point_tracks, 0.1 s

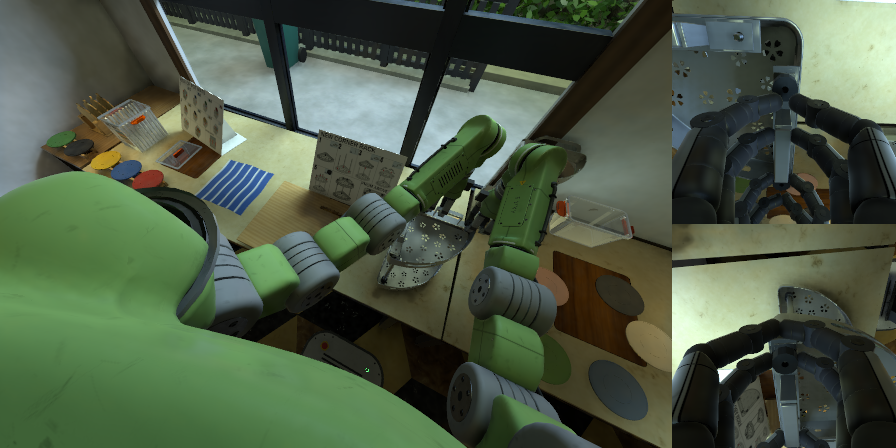R 432 4 694, 1 53 85, -48 75 -46, 0, tips 18 -9 141, 18 3 139, -18 18 146, -18 -16 145. L 315 -55 705, 0 53 85, 43 -77 48, 4, tips 18 11 143, 18 -9 144, -18 -15 147, -18 13 147. Base. Camera 908, 0 -53 -85
0: (498.0, 200.7, 0.593)
1: (475.0, 222.0, 0.699)
2: (473.8, 226.9, 0.690)
3: (0.018, -0.009, 0.141)
4: (0.018, 0.003, 0.139)
5: (-0.018, 0.018, 0.146)
6: (-0.018, -0.016, 0.145)
10: (452.1, 179.0, 0.603)
11: (436.0, 202.8, 0.711)
12: (434.4, 208.4, 0.699)
13: (0.018, 0.011, 0.143)
14: (0.018, -0.009, 0.144)
15: (-0.018, -0.015, 0.147)
16: (-0.018, 0.013, 0.147)
base: (0.000, 0.000, 0.000)

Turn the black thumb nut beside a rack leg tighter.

0: (498.0, 200.7, 0.591)
1: (475.1, 222.2, 0.697)
2: (473.4, 226.9, 0.689)
3: (0.018, 0.005, 0.134)
4: (0.018, -0.016, 0.127)
5: (-0.018, -0.019, 0.124)
6: (-0.018, 0.020, 0.124)
10: (452.0, 179.1, 0.603)
11: (435.9, 203.0, 0.711)
12: (434.4, 208.3, 0.700)
13: (0.018, 0.006, 0.141)
14: (0.018, -0.002, 0.140)
15: (-0.018, 0.002, 0.139)
16: (-0.018, -0.004, 0.139)
